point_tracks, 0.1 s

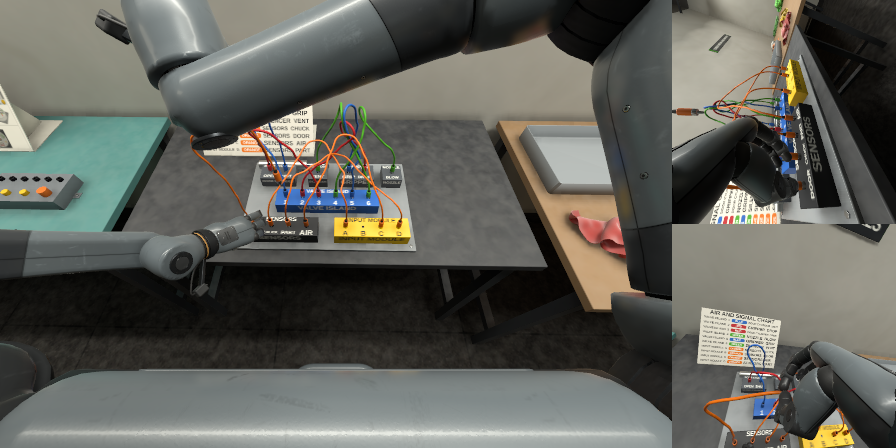R -175 -184 460, -32 38 87, 43 -76 49, 0, tips 17 37 107, 24 51 109, 6 45 63, -14 42 56. L -232 22 703, -10 -10 99, -93 37 -6, 24, tips 17 -27 124, 25 -66 125, 6 -68 124, -16 -80 121. Base. Head 0 57. Camera 715, 0 -54 -84
0: (233.6, 52.4, 0.356)
1: (230.9, 120.8, 0.455)
2: (238.0, 114.4, 0.465)
3: (0.017, 0.037, 0.107)
4: (0.024, 0.051, 0.109)
5: (0.006, 0.045, 0.063)
6: (-0.014, 0.042, 0.056)
10: (235.5, 238.4, 0.584)
11: (239.9, 234.2, 0.701)
12: (255.6, 228.0, 0.704)
13: (0.017, -0.027, 0.124)
14: (0.025, -0.066, 0.125)
15: (0.006, -0.068, 0.124)
16: (-0.016, -0.080, 0.121)
base: (0.000, 0.000, 0.000)
head: (-0.001, 0.999)

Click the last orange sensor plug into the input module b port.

0: (262.5, 66.5, 0.365)
1: (253.2, 131.1, 0.463)
2: (259.7, 124.7, 0.473)
3: (0.018, 0.043, 0.105)
4: (0.023, 0.045, 0.105)
6: (-0.013, 0.042, 0.056)
10: (243.6, 250.9, 0.559)
11: (246.2, 242.1, 0.676)
12: (262.6, 235.9, 0.678)
13: (0.017, -0.026, 0.124)
14: (0.026, -0.066, 0.125)
16: (-0.016, -0.077, 0.121)
base: (0.000, 0.000, -0.001)
